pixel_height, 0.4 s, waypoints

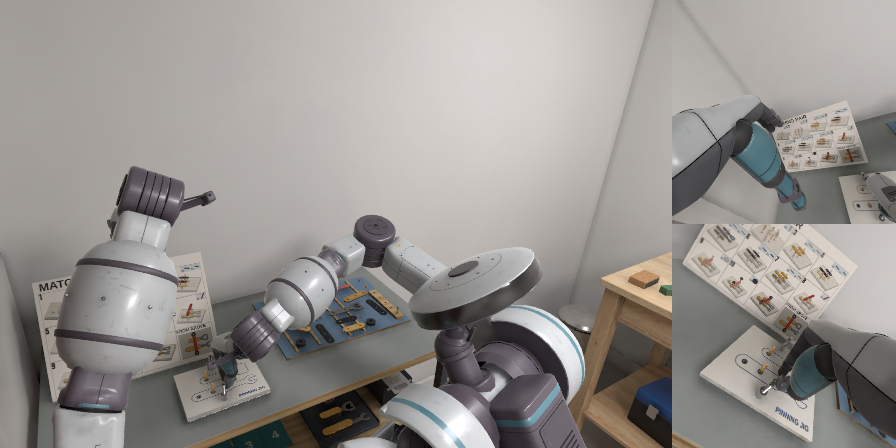R -250 829 901, -6 99 9, -56 -10 82, 0, tips 21 46 153, 25 66 155, 9 55 79. L -367 435 793, -11 97 23, 71 24 -67, 119, tips 22 14 152, 30 -130 154, 6 -130 154. Base. Camera 884, 1 40 92, 100 -3 0

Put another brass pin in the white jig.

R226377051t502513496i502487495m500500500 L143258449 B500500500
